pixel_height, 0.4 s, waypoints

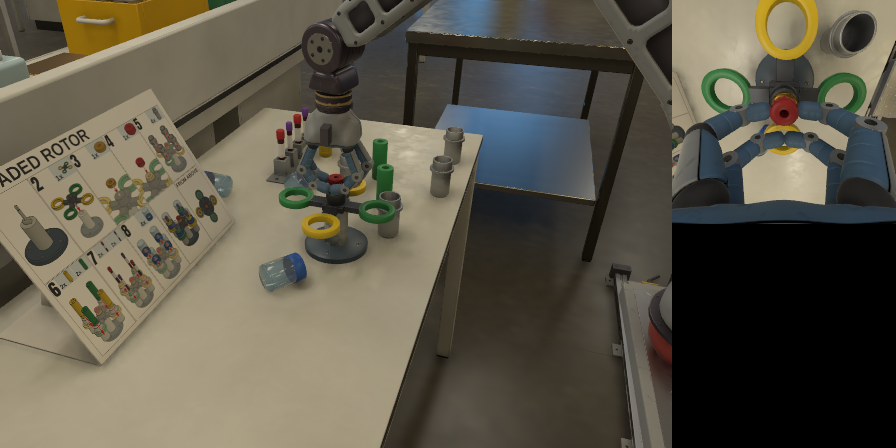R -5 469 885, -1 100 1, 96 1 -28, 24, tips 18 -19 131, 18 21 131, -18 7 131, -18 -7 131. Base. Camera 601, 0 52 85, 100 0 0

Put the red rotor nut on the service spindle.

R339187132500420500515t500491499i500509499m500512499r500488499 B500500500
